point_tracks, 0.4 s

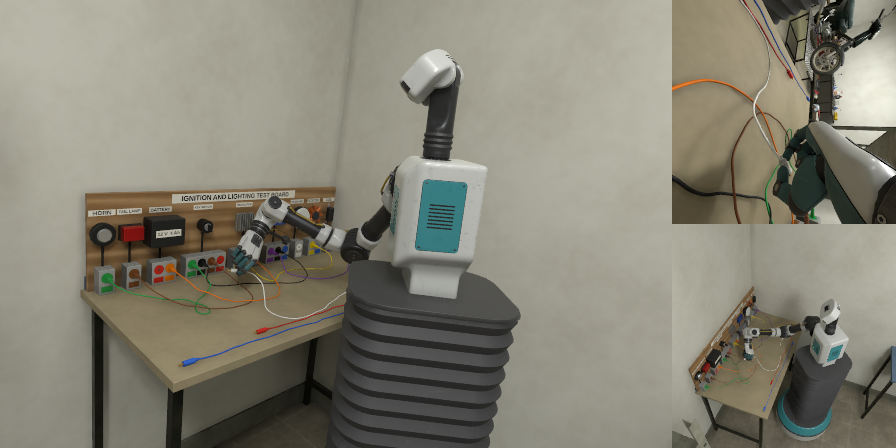R -319 154 1354, -67 74 4, 28 30 -91, 2, tips 17 34 106, 19 58 108, 7 45 63, -10 42 56, -22 41 51. Base. Camera 555, 12 -97 -22
0: (259.2, 243.6, 1.349)
1: (233.7, 270.3, 1.364)
2: (234.2, 273.1, 1.344)
3: (0.017, 0.034, 0.106)
4: (0.019, 0.058, 0.108)
5: (0.007, 0.045, 0.063)
6: (-0.010, 0.042, 0.056)
7: (-0.022, 0.041, 0.051)
base: (0.000, 0.000, 0.000)

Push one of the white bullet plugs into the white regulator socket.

0: (259.6, 243.5, 1.348)
1: (234.1, 270.2, 1.362)
2: (234.5, 272.8, 1.344)
3: (0.018, 0.037, 0.104)
4: (0.019, 0.054, 0.105)
6: (-0.011, 0.042, 0.057)
7: (-0.021, 0.041, 0.051)
base: (-0.035, -0.030, -0.119)
